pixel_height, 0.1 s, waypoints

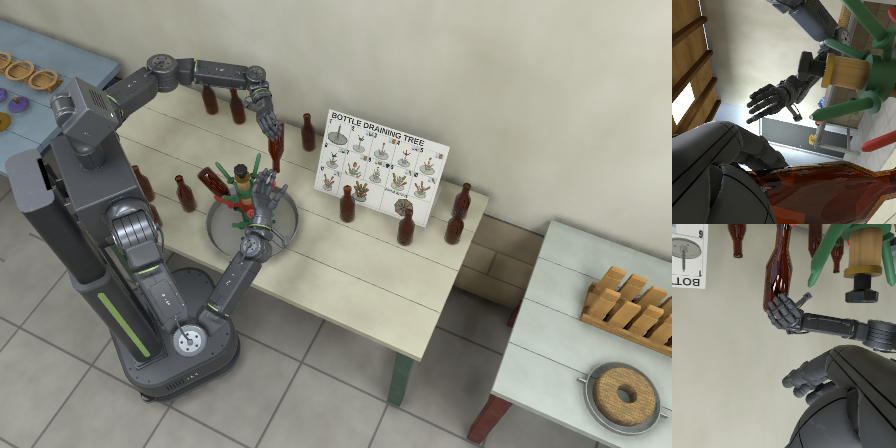R -178 1325 1000, 52 -62 58, -46 37 81, 81, tips 12 -7 104, 17 86 105, 3 86 105, -10 86 102, -23 84 88. L -213 1444 1276, 57 63 -53, 21 52 83, 44, tips 12 -11 104, 17 -69 105, 3 -67 106, -10 -64 102, -23 -62 92. Base. Camera 1727, -1 84 54, 100 1 0

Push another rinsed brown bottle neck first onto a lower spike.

R278180401500500500501t500499500i500500500r500500500l500502499 L271138253499498522486t501464488i499520496m500514497r500504500l500500500 B500500500
